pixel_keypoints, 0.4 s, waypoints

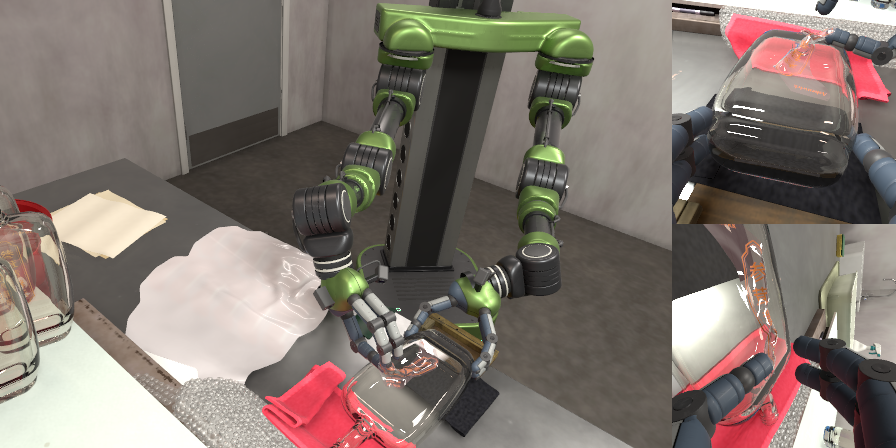R 70 193 706, 51 79 -36, 32 -55 -77, 15, tips 0 -17 146, 12 16 147, -12 15 147. L 178 205 803, -58 68 -46, -81 -38 46, 103, tips 0 60 146, 12 -59 147, -12 -60 147. Camera 1403, 7 -83 -55

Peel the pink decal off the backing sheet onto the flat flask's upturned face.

R493566521529669519537658525t500500500i500499500m500500500 L638603500578661496637709504t500491501i500506502m500510502
